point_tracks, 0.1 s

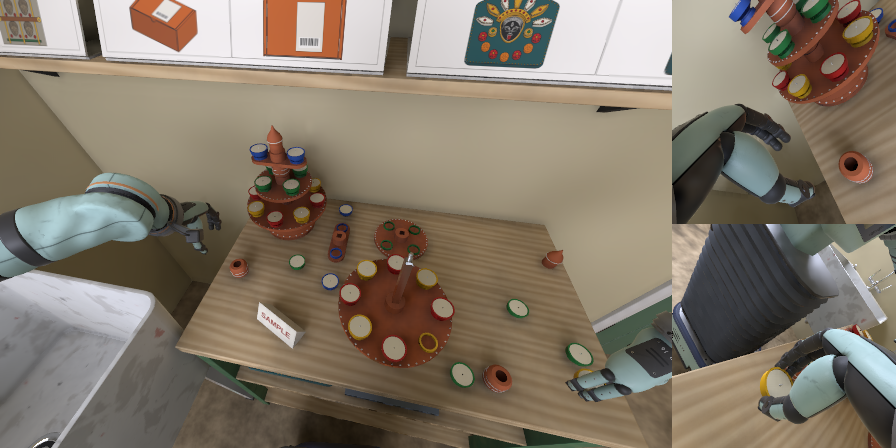R 385 240 385, 2 67 74, -96 22 -18, 31, tips 13 18 104, 18 61 105, 4 63 105. L -258 27 528, 1 67 74, -5 74 -67, 49, tips 13 -9 104, 18 -70 106, 3 -70 105. Base. Camera 1290, -1 -67 -74
0: (669.6, 362.1, 0.296)
1: (607.1, 378.3, 0.390)
2: (580.2, 389.9, 0.381)
3: (0.013, 0.018, 0.104)
4: (0.018, 0.061, 0.105)
5: (0.004, 0.063, 0.105)
10: (182.4, 191.2, 0.439)
11: (202.1, 249.6, 0.505)
12: (214.8, 223.5, 0.551)
13: (0.013, -0.009, 0.104)
14: (0.018, -0.070, 0.106)
15: (0.003, -0.070, 0.105)
base: (0.000, 0.000, 0.000)

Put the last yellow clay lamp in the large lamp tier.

0: (645.6, 344.7, 0.284)
1: (582.7, 367.8, 0.376)
2: (562.6, 376.1, 0.370)
3: (0.014, 0.029, 0.102)
4: (0.017, 0.054, 0.104)
5: (0.004, 0.058, 0.104)
10: (182.4, 191.2, 0.440)
11: (202.2, 249.5, 0.506)
12: (214.8, 223.5, 0.552)
13: (0.013, -0.008, 0.104)
14: (0.018, -0.069, 0.106)
15: (0.003, -0.069, 0.105)
